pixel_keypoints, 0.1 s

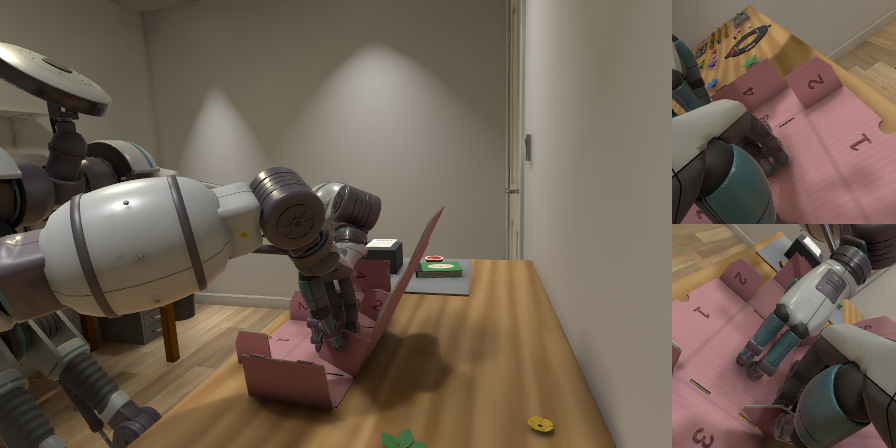R 4 177 663, 22 97 10, 34 -17 92, 0, tips 20 48 153, 29 66 154, 6 67 154. L -5 206 799, 6 99 16, 34 -17 92, 68, tips 21 -15 153, 30 -104 154, 6 -101 154. Base. Camera 351, -6 -99 -16

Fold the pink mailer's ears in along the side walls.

R481565506497676506501668506t504516494i500491496m500495497 L494583505504661496491684516t501488499i500509500m499503500 B500500500
